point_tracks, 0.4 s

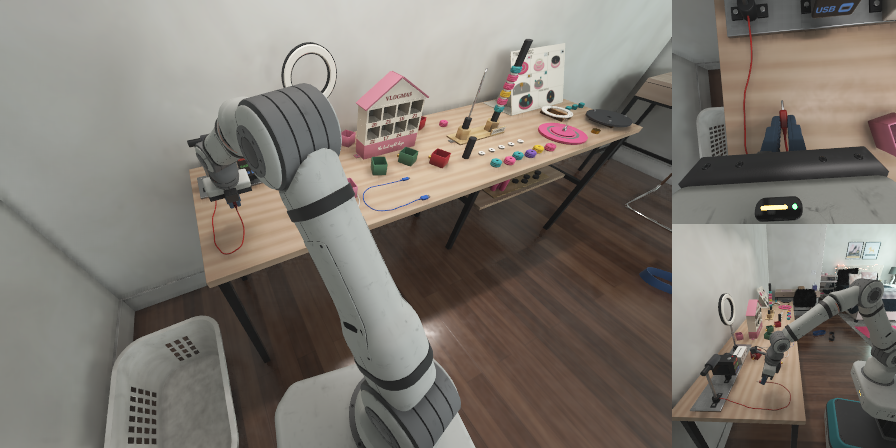R -305 -63 795, -16 43 89, 90 -31 32, 10. Camera 608, 0 -70 -72
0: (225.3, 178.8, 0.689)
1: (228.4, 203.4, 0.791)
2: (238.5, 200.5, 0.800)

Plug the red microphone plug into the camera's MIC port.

0: (244.1, 143.7, 0.705)
1: (246.4, 171.7, 0.808)
2: (253.1, 170.1, 0.815)
